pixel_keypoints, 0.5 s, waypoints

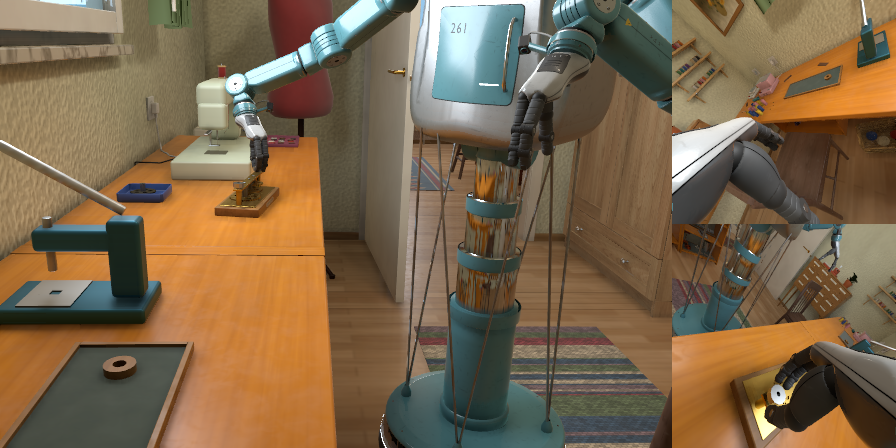R -213 -159 1639, -2 96 28, 39 27 -88, 33, tips 15 23 124, 24 70 125, 6 71 125. L 276 -100 843, -2 96 29, 60 -22 77, 96, tips 15 12 123, 21 -106 124, 4 -106 125. Base. Camera 413, 2 -96 -29

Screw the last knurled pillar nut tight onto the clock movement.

R420345500418409498423413503t501504500i500496500m500495500 L705260500 B500500500
